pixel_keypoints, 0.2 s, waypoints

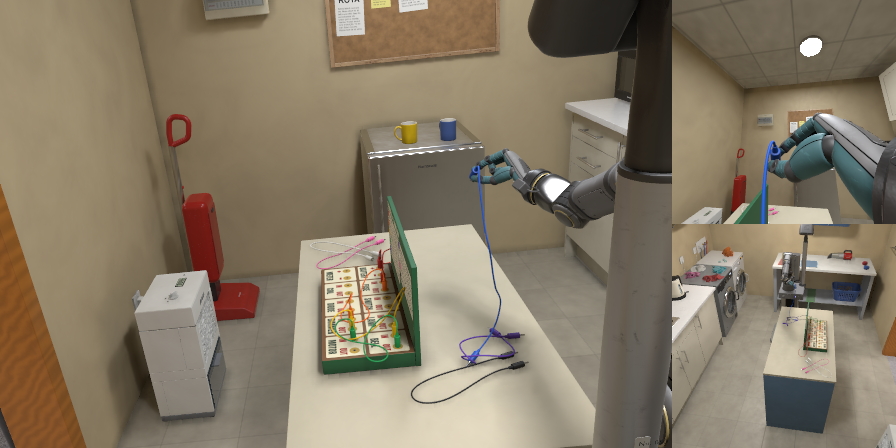R 275 -100 1116, -74 17 65, 17 -89 43, 3, tips 13 28 104, 13 49 106, 6 38 54. Base. Camera 756, -9 -92 -37

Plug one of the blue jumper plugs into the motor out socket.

R698404499638432500639421498t501509498i501491497m500500500 B500499500
